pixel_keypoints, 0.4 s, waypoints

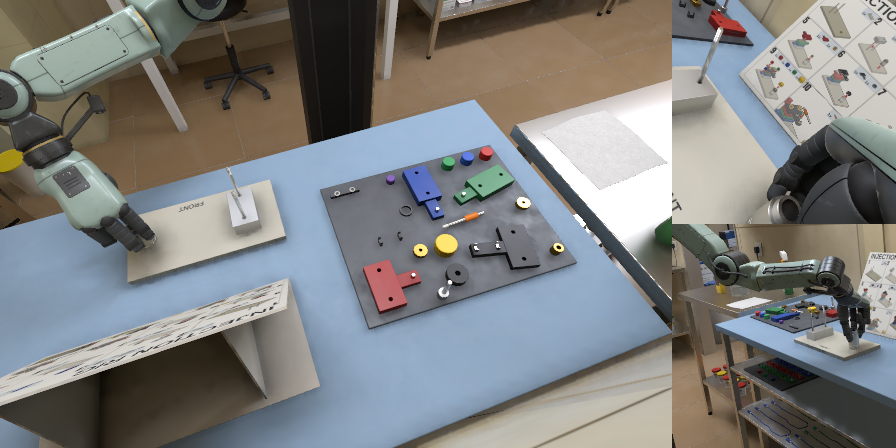R -368 10 645, 4 53 85, 64 63 -43, 24, tips 19 33 148, 32 77 150, 8 77 150, -13 48 73. Base. Camera 600, -4 -53 -85

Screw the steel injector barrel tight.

R261448501302497498300517503t502518495i498490497m500491497r500501496 B500500500
